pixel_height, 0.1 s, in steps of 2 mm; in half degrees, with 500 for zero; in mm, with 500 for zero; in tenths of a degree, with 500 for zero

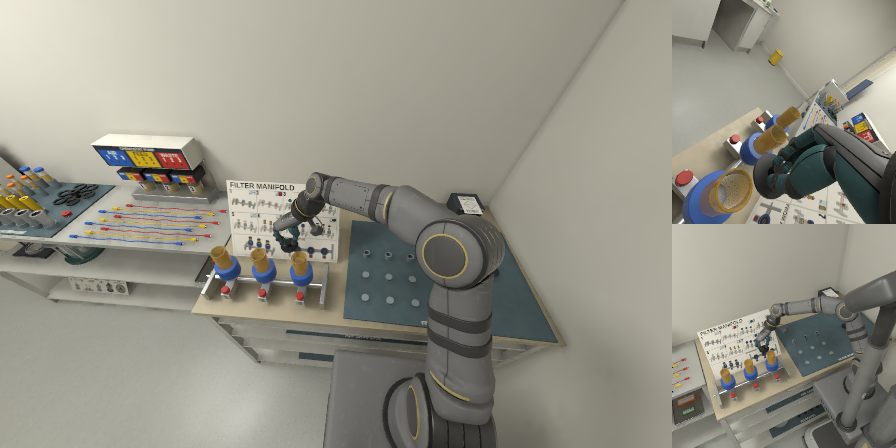R -136 507 407, 0 100 0, -100 0 4, 10, tips 12 27 104, 18 50 106, 3 50 105. Base. Camera 1550, 0 73 69, 100 0 0

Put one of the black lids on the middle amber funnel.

R264243522500493501490t501506498i500495498m500499500
